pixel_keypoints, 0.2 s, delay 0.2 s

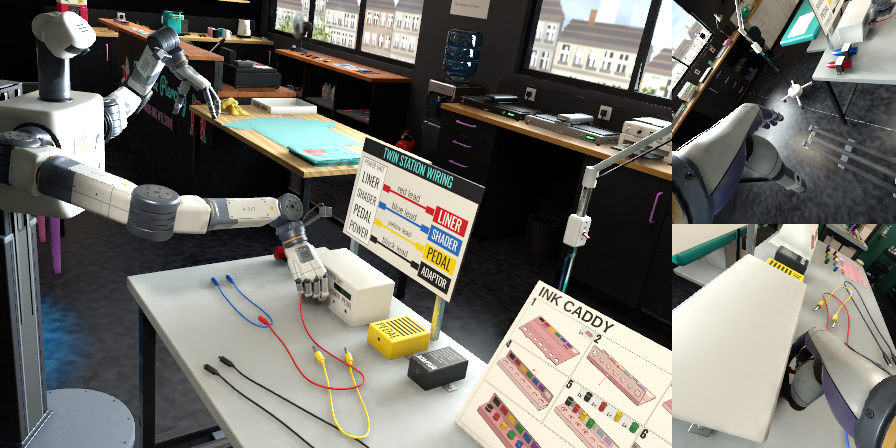R -46 176 1526, 8 86 50, 47 41 -78, 0, tips 16 36 106, 19 56 108, 7 45 63, -10 43 56, -22 42 51. L -422 -335 1906, -11 93 35, -99 -12 2, 96, tips 15 12 123, 21 -106 124, 4 -106 125, -13 -107 122, -28 -104 102. Base. Camera 726, 11 -93 -35

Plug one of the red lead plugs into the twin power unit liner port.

R474541497476599499481607495t500493500i499508500m500500502r500500501l501500500 L361272500341329500378336500 B500500500
